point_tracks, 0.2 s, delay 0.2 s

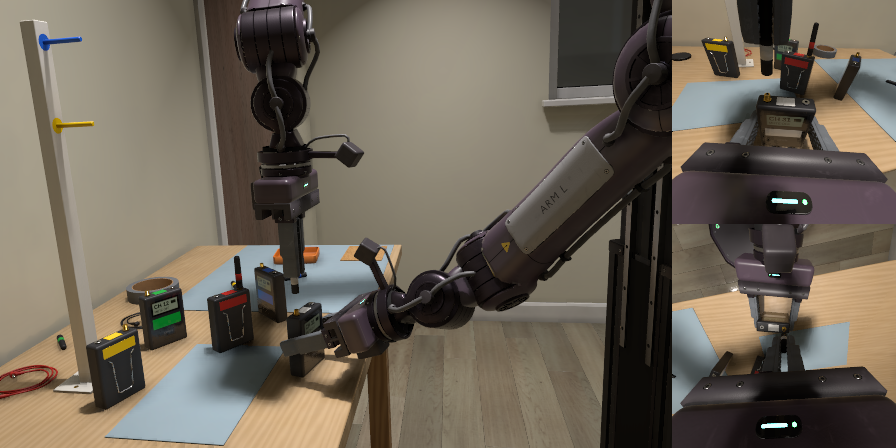R -55 55 743, 6 98 21, -28 22 -94, 8. L -44 155 785, -82 30 49, 44 -22 87, 64. Base. Camera 1145, -6 -97 -22
0: (285.9, 173.8, 0.718)
1: (296.4, 262.1, 0.756)
2: (289.1, 268.2, 0.730)
10: (377.6, 315.8, 0.727)
11: (317.5, 323.9, 0.822)
12: (287.7, 347.6, 0.748)
base: (0.000, 0.000, 0.000)

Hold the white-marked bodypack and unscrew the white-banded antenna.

0: (282.9, 149.5, 0.744)
1: (291.6, 236.1, 0.781)
2: (283.4, 239.7, 0.764)
10: (378.4, 314.4, 0.727)
11: (316.7, 324.2, 0.818)
12: (290.5, 345.0, 0.753)
